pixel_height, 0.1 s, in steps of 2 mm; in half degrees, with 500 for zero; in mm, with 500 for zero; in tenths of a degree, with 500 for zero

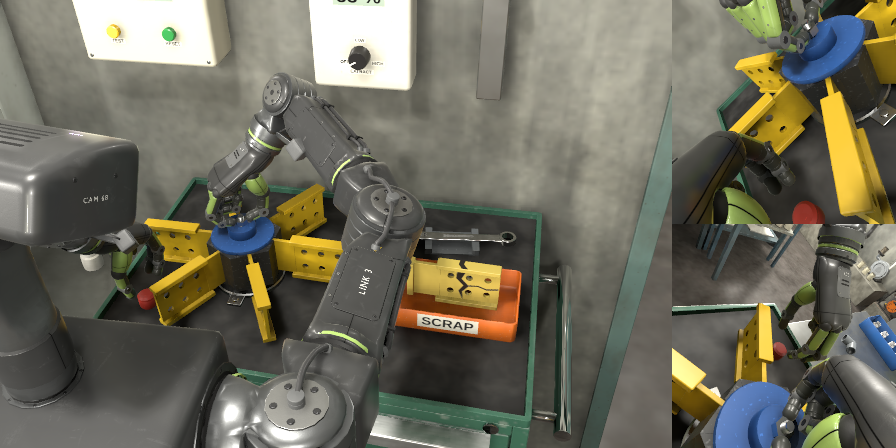R -193 697 904, 0 100 0, -94 0 -33, 6, tips 18 32 107, 18 62 108, 6 44 74, -10 40 66, -22 39 59. L -351 745 836, 0 100 1, -41 1 -91, 43, tips 15 -18 125, 24 -76 125, 6 -76 125, -10 -40 66, -21 -39 59. Base. Camera 1762, -4 62 79, 100 6 0

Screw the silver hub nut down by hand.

R242223532500519499494t500504497i501493496m500500498r500500498l501500499 L141278509500500500501t500501500i500499500m500500500r500500500l501500500
